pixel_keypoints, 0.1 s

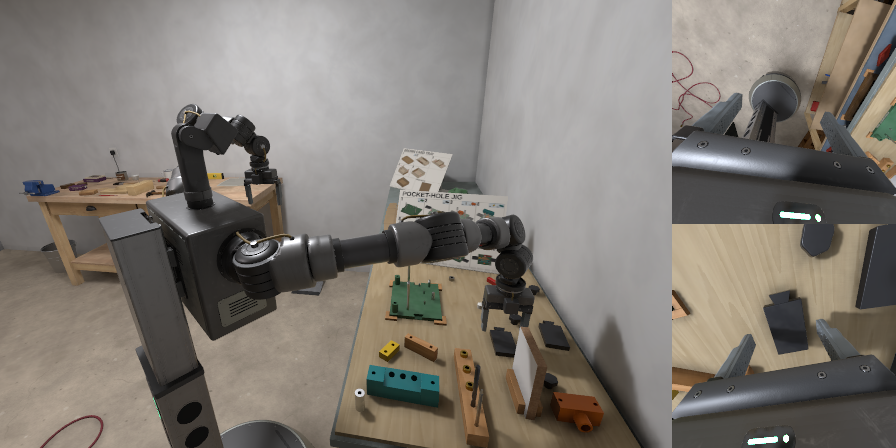R 460 286 910, 5 93 37, 97 4 -23, 86. L -269 -86 1252, 6 93 38, 97 4 -26, 110. Base. Camera 691, -5 -93 -37

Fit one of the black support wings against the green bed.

R671598503 L424418500 B500500500
